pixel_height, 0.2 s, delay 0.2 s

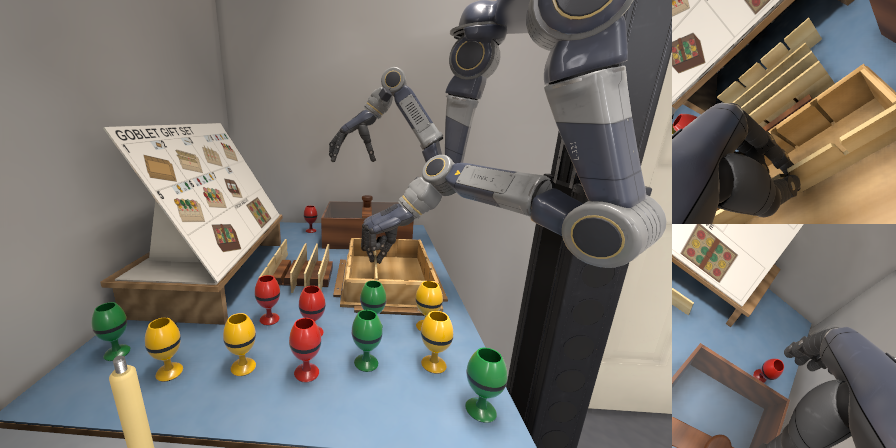R 50 112 996, 0 100 0, -100 0 9, 96, tips 15 -12 123, 21 106 124, 4 106 125, -13 107 122, -28 104 102. L 89 310 710, -11 99 0, 99 11 -7, 0, tips 15 -39 124, 17 -54 125, 6 -44 70, -10 -40 63, -21 -39 57. Base. Camera 364, 0 30 95, 100 1 0

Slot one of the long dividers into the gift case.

R352157253 L374258050500500500500t500497499i501502499m500500500r500500500l500500500 B500500500
